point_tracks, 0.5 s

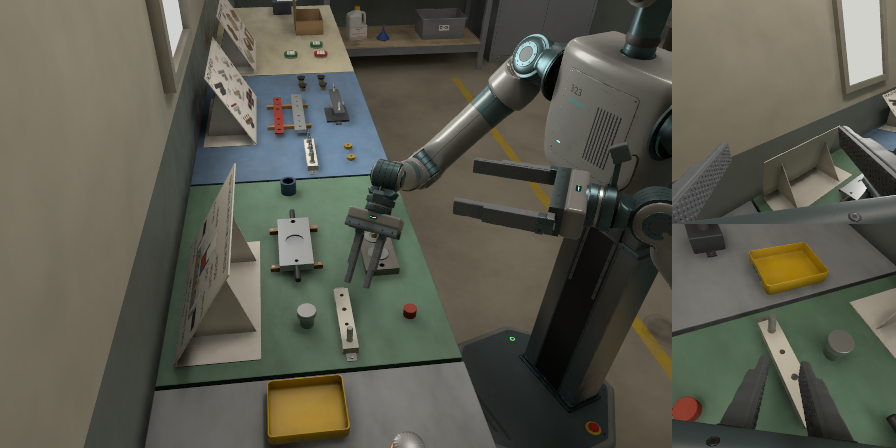R 52 133 1265, -28 96 -5, -91 -25 32, 36. L 214 -61 845, -91 -20 36, 41 -52 75, 128. Base. Camera 1829, 0 -79 -61
0: (371.1, 230.5, 1.271)
1: (368.0, 282.7, 1.256)
2: (346.1, 276.0, 1.273)
10: (551.6, 197.9, 0.802)
11: (480.7, 164.0, 0.901)
12: (459.9, 207.6, 0.790)
base: (0.000, 0.000, 0.000)

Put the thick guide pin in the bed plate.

0: (362.5, 254.5, 1.206)
1: (364.4, 309.9, 1.190)
2: (340.2, 304.8, 1.202)
10: (551.7, 198.3, 0.801)
11: (480.8, 164.4, 0.900)
12: (459.9, 208.0, 0.789)
